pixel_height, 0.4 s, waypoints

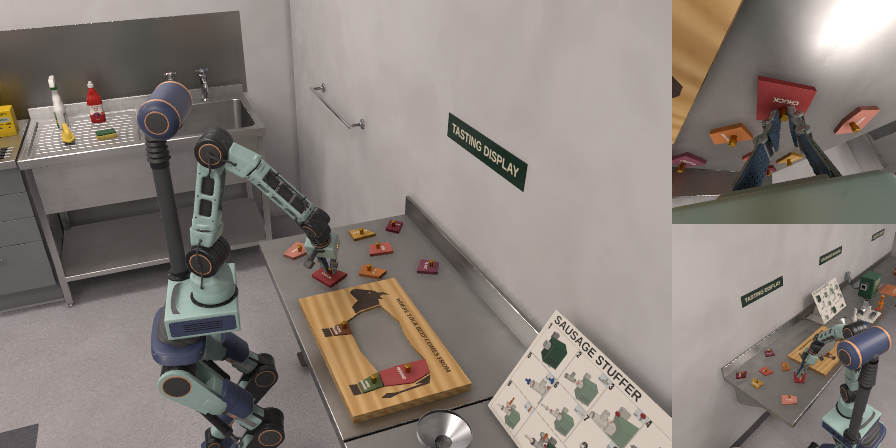R -46 1101 1600, 12 88 46, -97 0 25, 15. Base. Camera 1142, -1 50 86, 100 2 0

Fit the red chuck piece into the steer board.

R332258085500503500493 B500500500
